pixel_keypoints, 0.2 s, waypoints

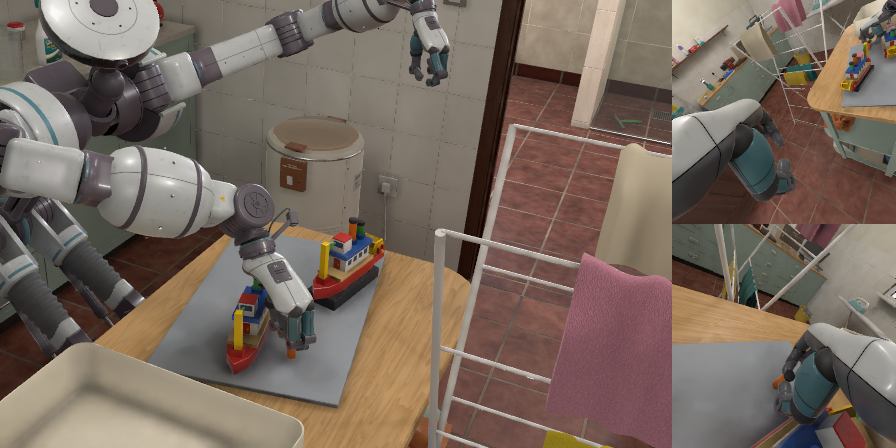R -82 215 1378, -2 90 43, 57 36 -74, 4, tips 24 38 134, 27 71 136, 9 55 93. L 221 -349 1905, -6 88 48, -49 -44 75, 13, tips 24 -35 133, 26 -81 135, 9 -54 93. Camera 891, 7 -88 -48

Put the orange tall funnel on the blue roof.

R453591500451673498456681501t501506497i501494496m500499497 L593217500583285501592293498i500500500m500500500
